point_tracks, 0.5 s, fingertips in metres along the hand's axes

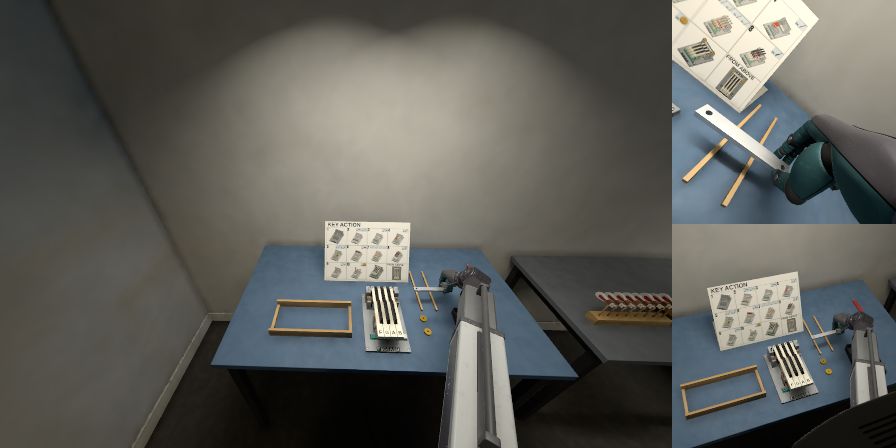R 469 281 976, 2 79 61, 4 -61 79, 11, tips 15 35 121, 25 61 123, 7 62 122, -8 28 64, -17 31 56. Base. Camera 872, 0 -83 -56
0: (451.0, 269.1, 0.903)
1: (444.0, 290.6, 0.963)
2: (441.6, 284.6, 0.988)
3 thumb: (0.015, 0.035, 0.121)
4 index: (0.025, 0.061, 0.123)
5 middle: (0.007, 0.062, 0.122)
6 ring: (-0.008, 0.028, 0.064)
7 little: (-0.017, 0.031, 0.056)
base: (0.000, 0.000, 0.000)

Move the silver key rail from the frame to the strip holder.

0: (447.8, 278.0, 0.930)
1: (440.7, 297.2, 0.995)
2: (439.2, 293.3, 1.011)
3 thumb: (0.023, 0.077, 0.092)
4 index: (0.019, 0.035, 0.112)
5 middle: (0.004, 0.037, 0.109)
6 ring: (-0.009, 0.029, 0.063)
7 little: (-0.017, 0.031, 0.057)
